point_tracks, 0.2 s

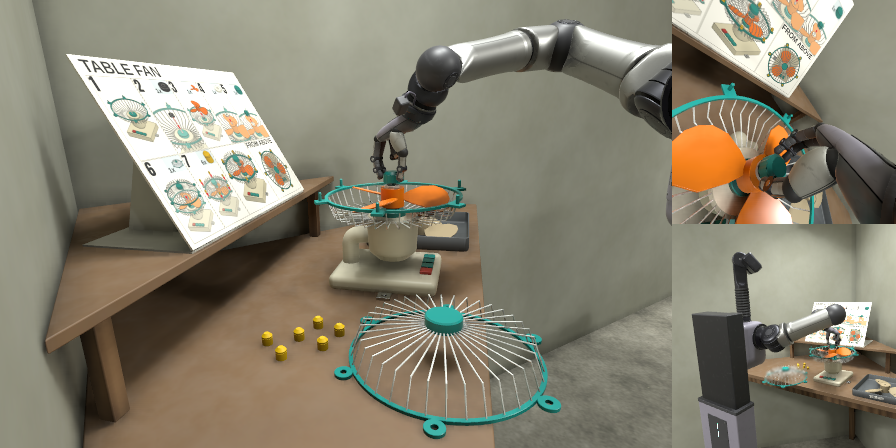R 102 -94 788, 5 96 27, -61 -18 77, 31, tips 13 16 105, 20 59 105, 5 59 105, -8 36 47. Base. Camera 1096, -4 -96 -27
0: (388.8, 106.3, 0.756)
1: (399.5, 174.0, 0.768)
2: (380.2, 171.5, 0.807)
3: (0.013, 0.016, 0.105)
4: (0.020, 0.059, 0.105)
5: (0.005, 0.059, 0.105)
6: (-0.008, 0.036, 0.047)
base: (0.000, 0.000, 0.000)

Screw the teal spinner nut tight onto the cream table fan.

0: (384.0, 106.2, 0.764)
1: (396.6, 173.5, 0.773)
2: (373.9, 170.6, 0.819)
3: (0.013, 0.011, 0.104)
4: (0.020, 0.067, 0.105)
5: (0.005, 0.067, 0.105)
6: (-0.008, 0.035, 0.049)
